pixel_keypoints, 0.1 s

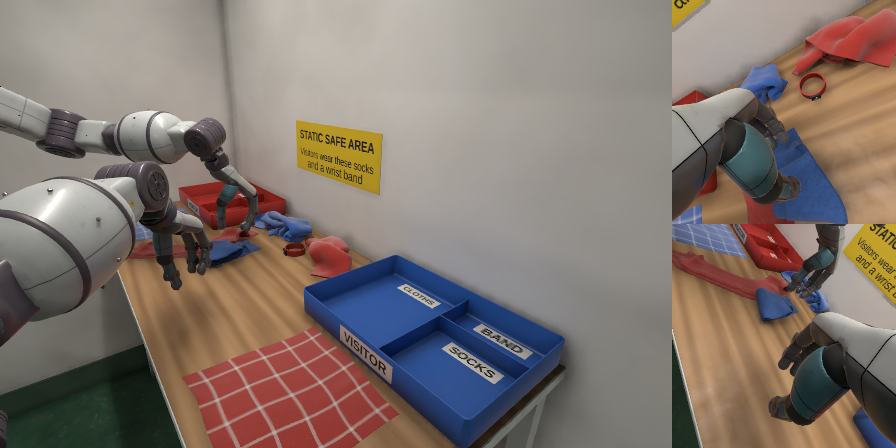R -321 104 780, 0 93 37, 24 -36 90, 44, tips 21 26 153, 30 90 155, 6 90 154. L -292 0 1049, -22 96 15, -69 -4 -72, 55, tips 21 -20 153, 30 -96 154, 6 -96 155. Base. Camera 477, 1 -93 -36

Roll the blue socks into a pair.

R341493500340583496360560504t500500500i500500500 L398436486381500493408497497t500500500i500499500m500500500 B500500500
